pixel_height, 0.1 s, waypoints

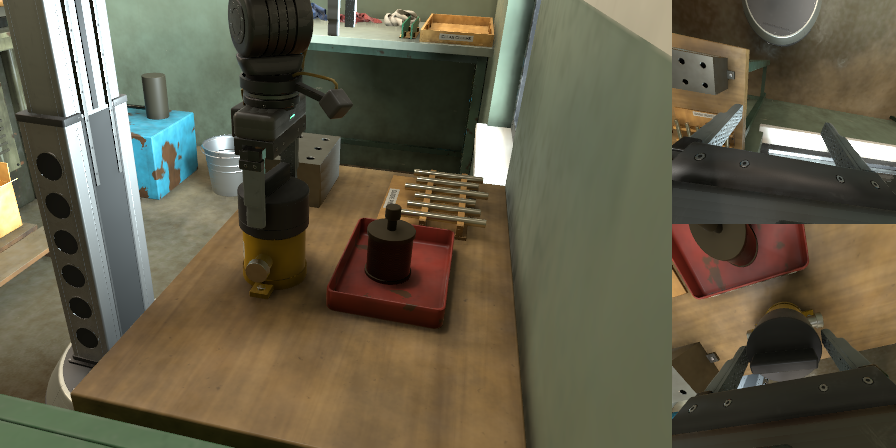R -66 294 621, 0 100 0, -27 0 -96, 99. L 18 161 1139, 0 100 0, 27 0 96, 110. Camera 403, 2 47 88, 100 -4 0

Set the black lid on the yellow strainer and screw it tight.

R273197109500500500500 L341024242
